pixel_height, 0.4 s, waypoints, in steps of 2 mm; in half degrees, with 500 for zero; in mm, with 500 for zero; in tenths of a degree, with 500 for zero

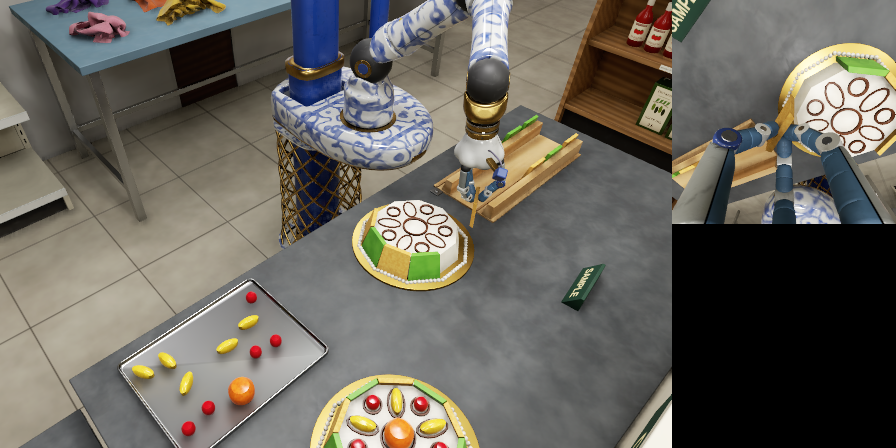R 288 680 806, 10 100 -2, -95 10 31, 5, tips 0 -15 146, 6 4 146, -7 5 145. Base. Camera 1675, 1 69 73, 100 -1 0

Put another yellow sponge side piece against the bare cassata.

R459228484501555503495t500505498i494497497m505497497 B500500500
